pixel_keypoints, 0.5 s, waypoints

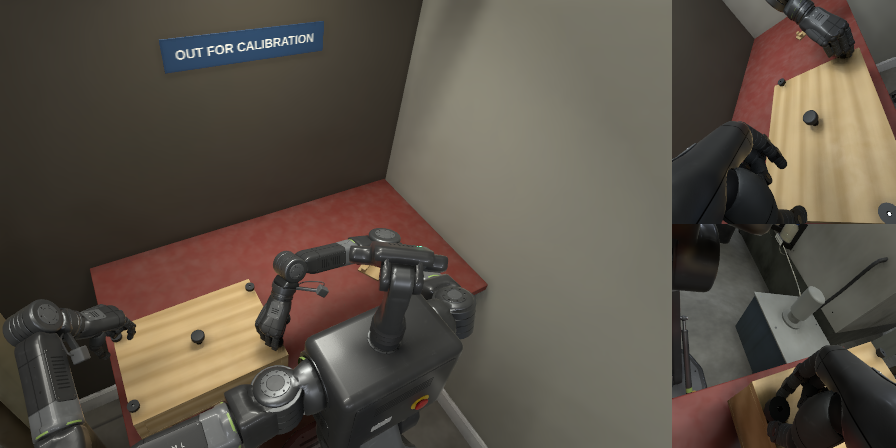R -159 321 1184, -8 72 69, -35 63 -69, 11, tips 13 28 125, 17 64 126, 7 44 69, -10 41 62, -21 41 56. L -497 275 986, -9 72 69, -59 52 -62, 28, tips 15 -17 124, 15 -77 126, 7 -43 74, -10 -40 66, -22 -39 60. Base. Camera 2026, 9 -71 -69

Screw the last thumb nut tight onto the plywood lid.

R441636500445664502439682497t501496499i500504499m500500500r500500500l500500500 L268633500272691498293666502t500500500i500500500m500500500r500500500l500500500 B500500500
